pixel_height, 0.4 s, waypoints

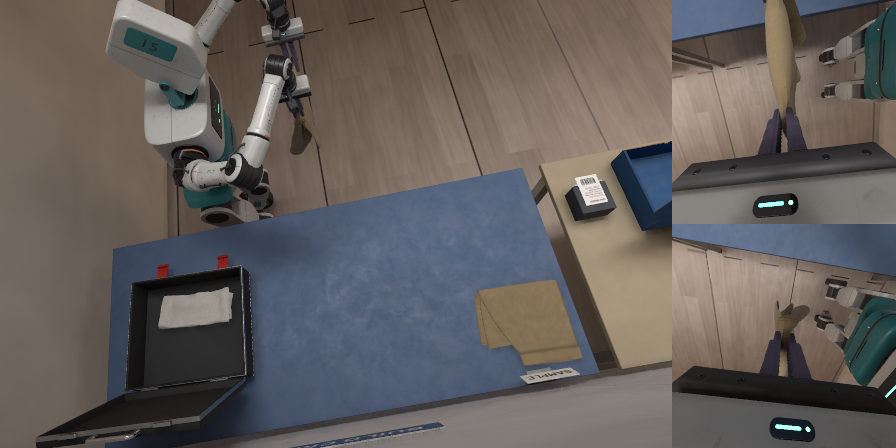R -259 1147 854, 1 99 14, -99 4 -17, 12. L -280 1147 1042, 6 99 -13, -99 3 -17, 9. Base. Camera 1556, -11 92 36, 99 12 0

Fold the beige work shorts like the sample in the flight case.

R298112409500500500495 L294067408500500500496 B453500500
